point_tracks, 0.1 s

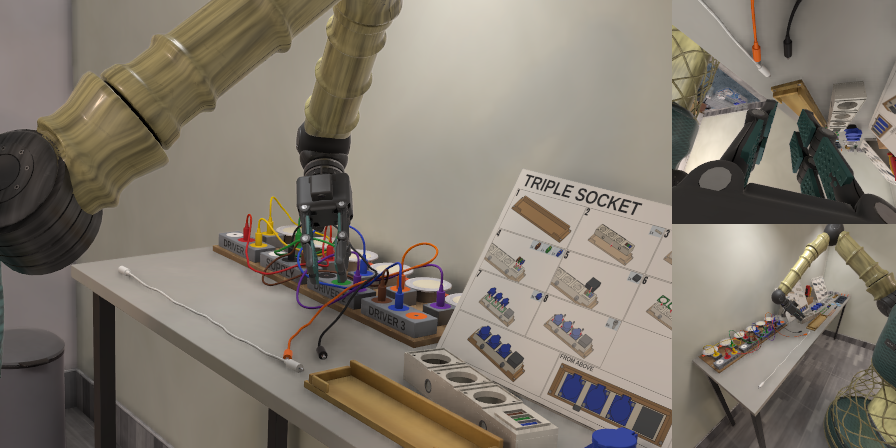R -14 59 1622, 3 82 -56, 99 -9 -9, 28. Camera 1422, 4 -97 -24
0: (323.8, 196.8, 1.690)
1: (309.1, 264.7, 1.624)
2: (341.8, 261.8, 1.620)

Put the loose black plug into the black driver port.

0: (318.5, 226.8, 1.707)
1: (306.6, 289.3, 1.627)
2: (339.4, 287.2, 1.628)
